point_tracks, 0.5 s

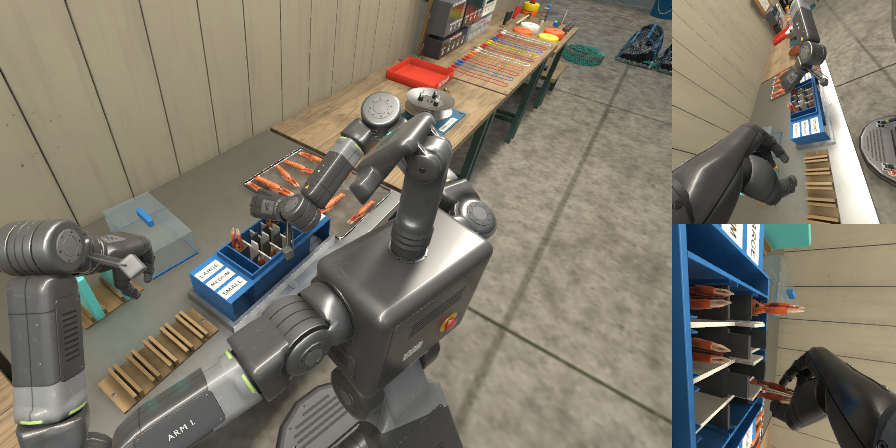R -185 -39 1109, 0 -6 100, -99 -16 -1, 12, tips 16 27 124, 16 64 126, 7 45 66, -10 42 59, -22 41 53. L -340 105 692, -8 73 68, -20 66 -73, 10, tips 15 -29 124, 16 -65 126, 6 -43 74, -10 -40 66, -21 -40 59. Base. Camera 1753, 7 -73 -68
0: (260.8, 210.4, 0.989)
1: (274.6, 210.0, 1.109)
2: (263.3, 208.1, 1.109)
3: (0.016, 0.027, 0.124)
4: (0.016, 0.064, 0.126)
5: (0.007, 0.045, 0.066)
6: (-0.010, 0.042, 0.059)
7: (-0.022, 0.041, 0.053)
10: (120.2, 234.2, 0.610)
11: (135.3, 289.8, 0.681)
12: (144.9, 276.5, 0.703)
13: (0.015, -0.029, 0.124)
14: (0.016, -0.065, 0.126)
15: (0.006, -0.043, 0.074)
16: (-0.010, -0.040, 0.066)
17: (-0.021, -0.040, 0.059)
base: (0.000, 0.000, 0.000)

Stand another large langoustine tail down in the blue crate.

0: (260.8, 211.6, 0.991)
1: (272.2, 210.8, 1.111)
2: (265.2, 209.6, 1.111)
3: (0.016, 0.034, 0.123)
4: (0.016, 0.058, 0.124)
6: (-0.010, 0.042, 0.058)
7: (-0.021, 0.041, 0.053)
10: (120.2, 234.2, 0.610)
11: (135.2, 289.9, 0.681)
12: (144.9, 276.4, 0.703)
13: (0.015, -0.028, 0.124)
16: (-0.010, -0.041, 0.066)
17: (-0.021, -0.039, 0.058)
